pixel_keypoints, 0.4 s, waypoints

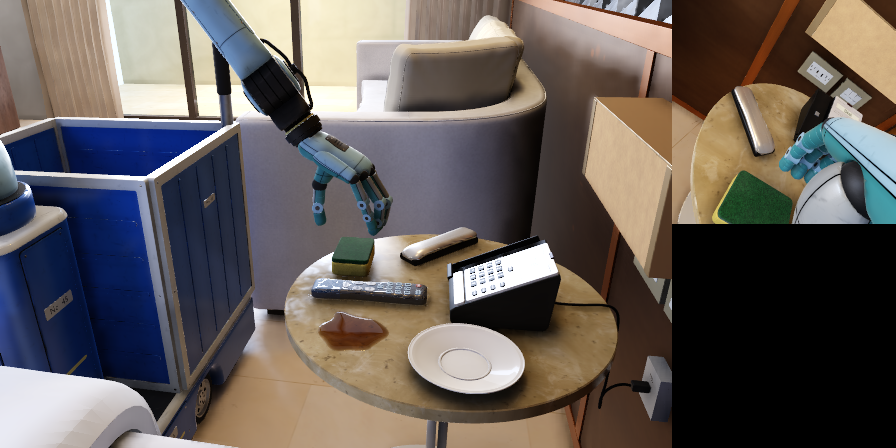R 22 -10 987, 2 92 39, 97 8 -23, 80, tips 18 7 148, 25 104 149, 5 105 149, -15 106 145, -33 107 130. Camera 1013, -2 -92 -40

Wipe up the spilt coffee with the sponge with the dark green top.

R516412512488505511546511513t500501500i500500500m500500500r500500500l500500500
